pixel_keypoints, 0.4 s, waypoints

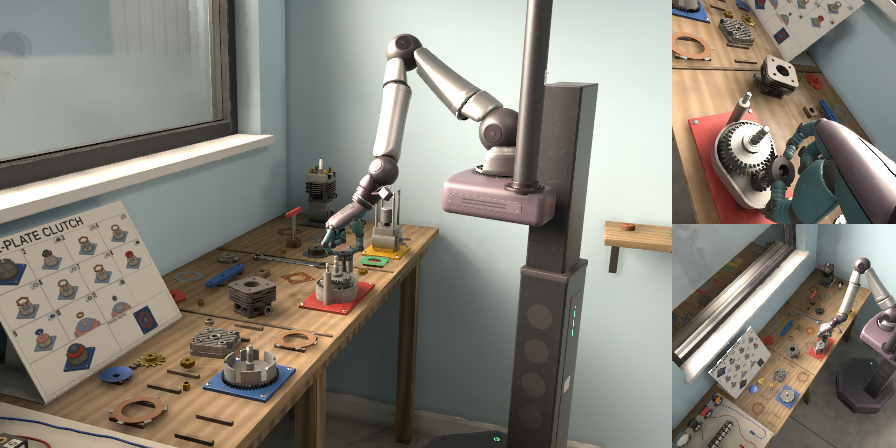R 18 81 1707, 2 97 22, -97 8 -25, 17, tips 19 24 107, 20 67 109, 6 45 63, -10 42 56, -22 42 51. Base. Camera 618, 1 -97 -26

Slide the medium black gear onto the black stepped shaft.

R505488503510556502502557504t501522489i502478487m500500500r500499501l500500500 B500500500
